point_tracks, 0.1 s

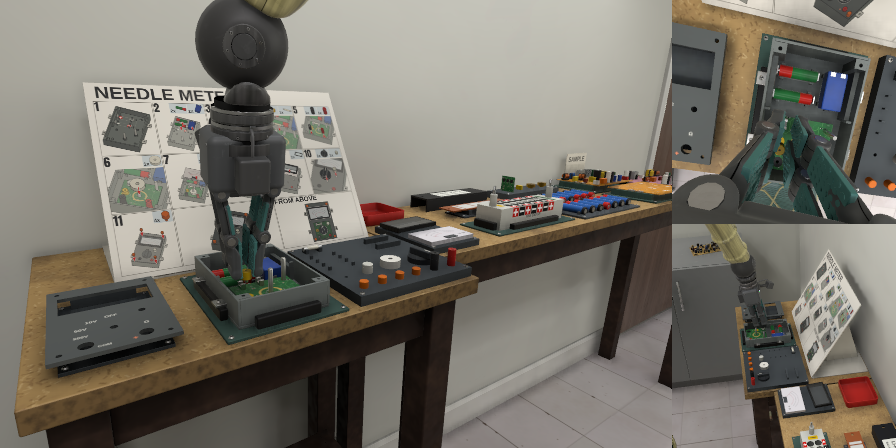R -111 37 505, -9 91 41, 89 -11 44, 11. Camera 219, 2 -97 -26
0: (241.4, 155.3, 0.456)
1: (228.2, 255.9, 0.498)
2: (253.8, 252.3, 0.511)

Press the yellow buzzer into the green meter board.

0: (241.5, 157.1, 0.456)
1: (232.7, 256.8, 0.501)
2: (249.6, 254.4, 0.510)
